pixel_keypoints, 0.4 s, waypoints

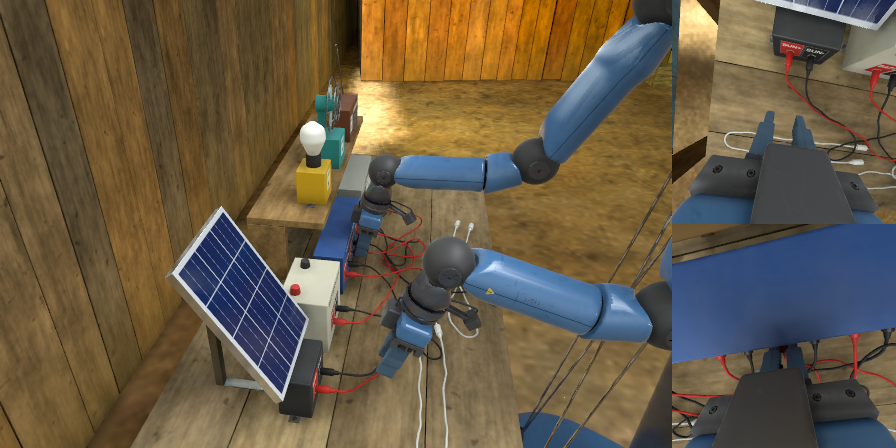R 63 63 1293, -21 82 53, 17 -51 85, 12. L 87 228 872, -34 77 53, 17 -51 84, 28. Base. Camera 769, -1 -86 -51

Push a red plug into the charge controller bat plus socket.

R533475501521539505522532497 L581629500 B500500500
